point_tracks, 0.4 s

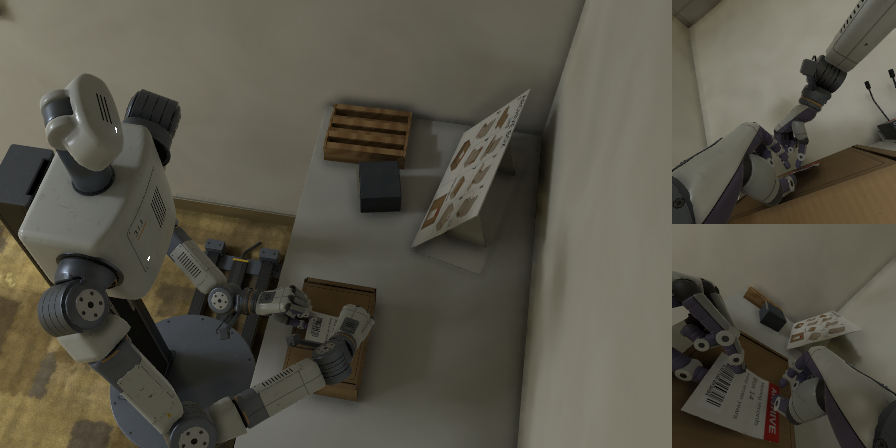R 39 240 1841, 14 25 96, 34 -92 19, 3, tips 16 34 123, 15 62 125, 6 44 74, -10 40 66, -21 39 59. L -57 234 1838, 85 48 21, -46 49 74, 11, tips 14 -29 123, 15 -67 127, 6 -43 69, -10 -41 60, -22 -40 55. Camera 1793, -3 -52 -85
0: (345.1, 317.4, 1.726)
1: (349.7, 328.7, 1.838)
2: (353.0, 319.4, 1.843)
3: (0.016, 0.034, 0.123)
4: (0.015, 0.062, 0.125)
5: (0.006, 0.044, 0.074)
6: (-0.010, 0.040, 0.066)
7: (-0.021, 0.039, 0.059)
10: (267.0, 298.6, 1.813)
11: (308.1, 324.6, 1.850)
12: (313.9, 319.3, 1.827)
13: (0.014, -0.029, 0.123)
14: (0.015, -0.067, 0.127)
15: (0.006, -0.043, 0.069)
16: (-0.010, -0.041, 0.060)
17: (-0.022, -0.040, 0.055)

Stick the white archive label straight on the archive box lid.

0: (344.9, 319.3, 1.731)
1: (348.3, 333.6, 1.843)
2: (353.6, 318.5, 1.850)
3: (0.014, 0.020, 0.126)
5: (0.006, 0.043, 0.074)
10: (265.1, 298.3, 1.814)
11: (304.4, 325.7, 1.858)
12: (313.4, 317.8, 1.824)
13: (0.016, -0.013, 0.123)
14: (0.015, -0.067, 0.125)
15: (0.006, -0.043, 0.074)
16: (-0.010, -0.041, 0.064)
17: (-0.022, -0.040, 0.058)
